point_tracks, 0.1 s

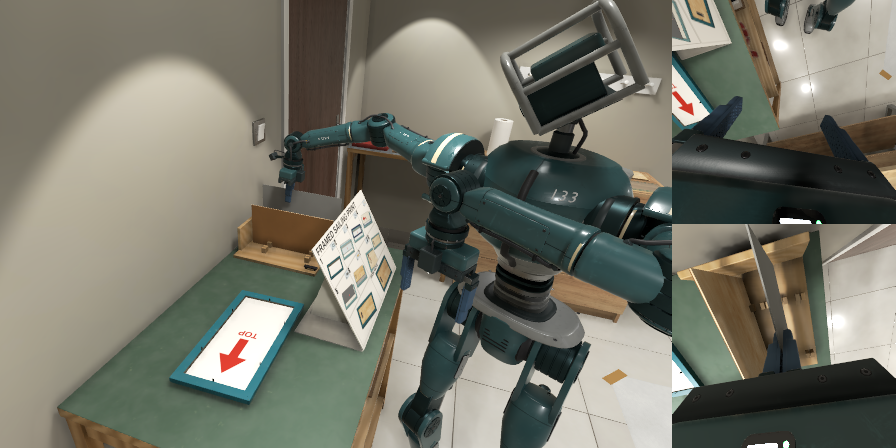R -169 -92 1422, -15 87 47, 31 -41 86, 1. L 174 134 720, -6 89 45, 67 37 -64, 110. Base. Camera 744, 6 -89 -45
0: (291.3, 165.8, 1.366)
1: (286.6, 198.3, 1.413)
2: (289.0, 196.3, 1.431)
10: (443.2, 239.4, 0.666)
11: (462.8, 315.8, 0.679)
12: (403.1, 280.6, 0.762)
base: (0.000, 0.000, 0.000)

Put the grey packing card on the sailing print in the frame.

0: (291.7, 151.4, 1.336)
1: (286.9, 185.0, 1.384)
2: (289.4, 183.2, 1.401)
10: (443.3, 239.2, 0.665)
11: (462.8, 315.7, 0.678)
12: (403.0, 280.5, 0.761)
